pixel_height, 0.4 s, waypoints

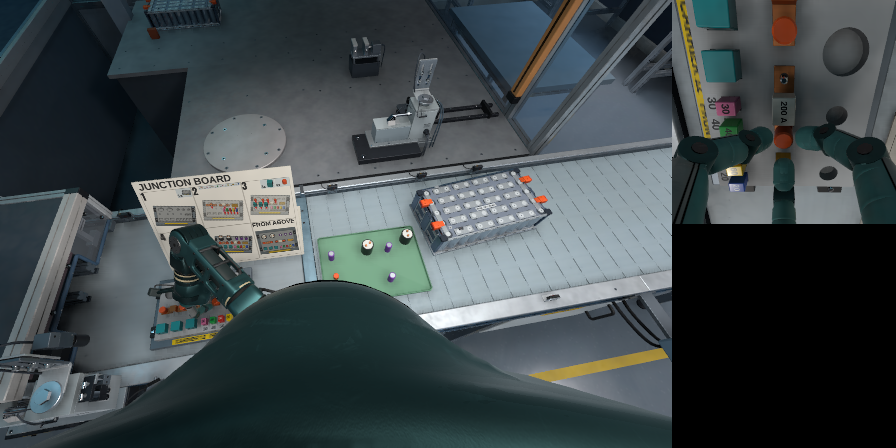R -344 784 207, 0 100 0, 34 0 94, 22, tips 0 -20 152, 17 10 153, -17 10 152. Base. Camera 855, 0 87 50, 100 0 0

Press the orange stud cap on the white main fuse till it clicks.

R213299061501501501499t500501500i499500500m500500500 B500500500
